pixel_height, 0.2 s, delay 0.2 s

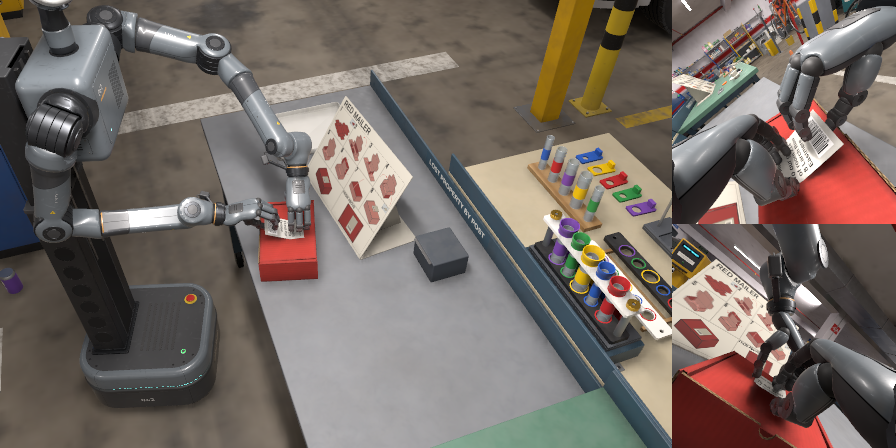R -191 1240 1226, 60 79 12, 79 -61 7, 20, tips 17 27 124, 25 63 124, 6 63 124, -14 63 120. L -125 1260 1248, -6 100 -2, -17 1 99, 30, tips 17 -22 124, 26 -70 124, 6 -68 124, -15 -70 121. Base. Camera 1353, 0 71 70, 100 0 0

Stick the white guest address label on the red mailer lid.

R268221113500500500503t500497500i500500500m500500500r500501500 L293222087501500501505t500499500i500500501m500487504r500500500 B500500500
